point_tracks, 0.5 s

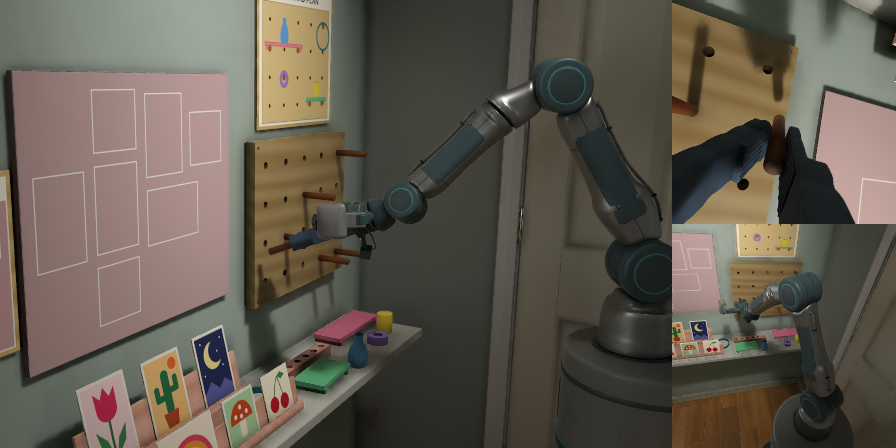R -82 38 1599, -90 32 30, -28 10 -95, 14. Base. Camera 665, 2 -98 -19
0: (347.5, 223.0, 1.563)
1: (298.6, 240.1, 1.615)
2: (293.3, 242.0, 1.582)
base: (0.000, 0.000, 0.000)

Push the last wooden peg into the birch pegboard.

0: (353.6, 215.9, 1.544)
1: (303.4, 212.8, 1.603)
2: (299.1, 214.2, 1.585)
